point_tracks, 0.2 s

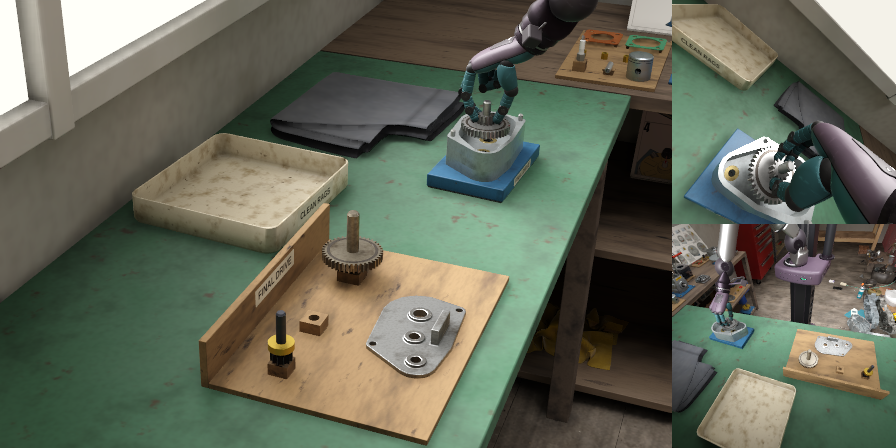R 245 -178 1733, -1 88 47, -89 -22 39, 20, tips 16 29 124, 25 64 125, 7 64 125, -10 42 56, -22 42 51. Camera 770, 1 -88 -47
0: (491.9, 42.0, 1.676)
1: (498.1, 115.3, 1.725)
2: (474.5, 110.9, 1.741)
3: (0.016, 0.029, 0.124)
4: (0.025, 0.064, 0.125)
5: (0.007, 0.064, 0.125)
6: (-0.010, 0.042, 0.056)
7: (-0.022, 0.042, 0.051)

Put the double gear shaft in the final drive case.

0: (491.9, 43.5, 1.677)
1: (493.5, 115.9, 1.728)
2: (478.8, 113.1, 1.738)
3: (0.019, 0.058, 0.112)
4: (0.022, 0.049, 0.120)
5: (0.006, 0.049, 0.118)
6: (-0.011, 0.042, 0.056)
